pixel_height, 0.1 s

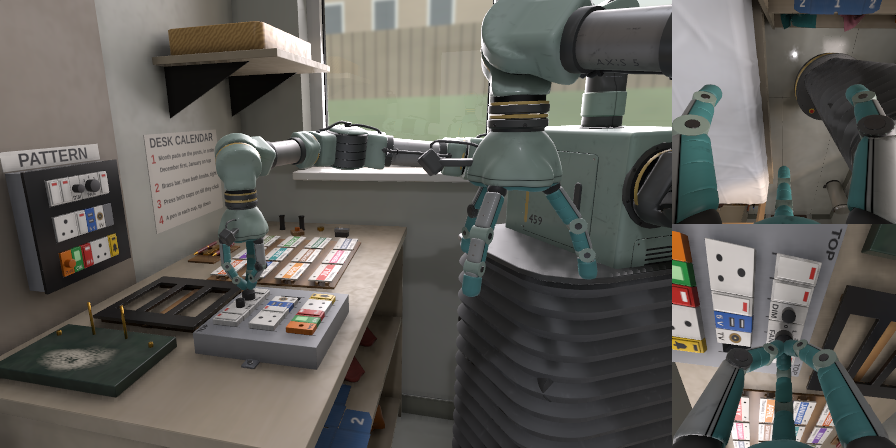R -182 311 796, 0 100 0, -81 0 58, 0, tips 0 -8 147, 6 3 148, -6 4 148. L 192 170 471, 0 100 0, -26 0 97, 142, tips 0 82 147, 71 -41 147, -71 -41 147. Base. Camera 398, -1 24 97, 100 3 0

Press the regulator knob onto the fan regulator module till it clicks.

R247289069t500505497i492496496m507496496 L506262228500500500500 B500500500
